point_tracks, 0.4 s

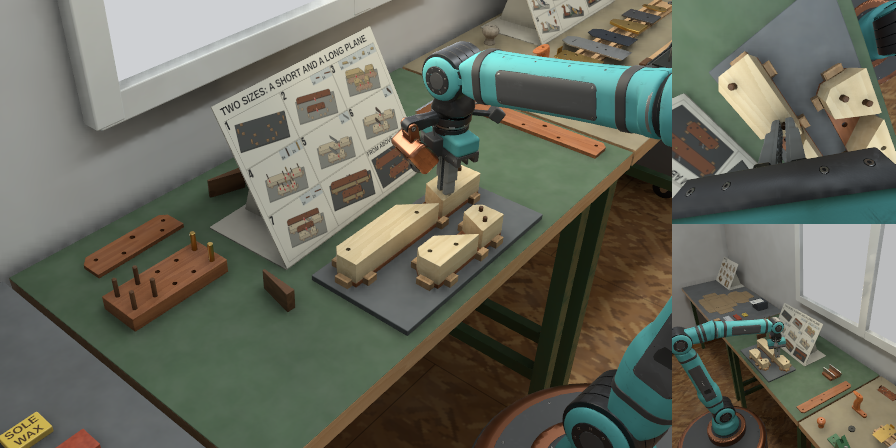R 199 -70 1445, 2 80 60, 48 52 -71, 7. Base. Camera 1730, -1 -80 -60
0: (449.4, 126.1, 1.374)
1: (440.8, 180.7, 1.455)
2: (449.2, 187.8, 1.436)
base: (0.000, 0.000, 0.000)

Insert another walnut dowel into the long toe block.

0: (449.9, 126.6, 1.374)
1: (438.7, 178.9, 1.461)
2: (451.9, 190.1, 1.432)
